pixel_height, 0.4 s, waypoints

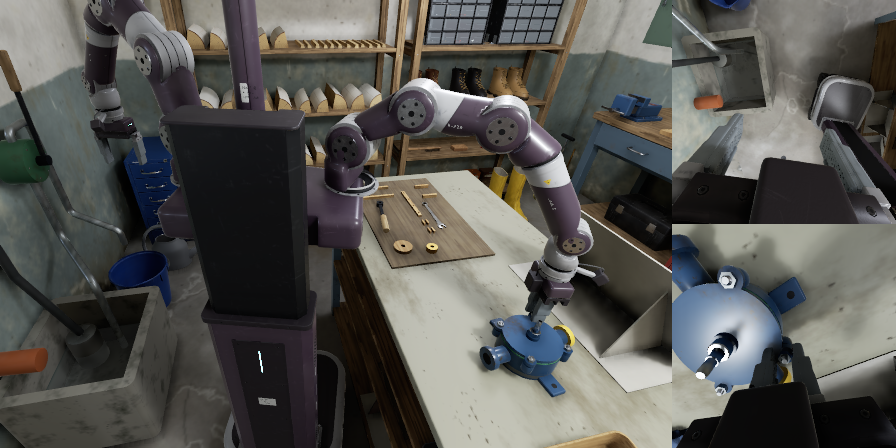R 485 637 577, 1 100 -1, 6 1 100, 21. L -626 453 995, 0 100 0, 100 0 -8, 94. Base. Camera 716, 1 56 83, 100 -2 0

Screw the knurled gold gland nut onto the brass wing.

R536309088500499500500 L125158263500500500500 B500500500
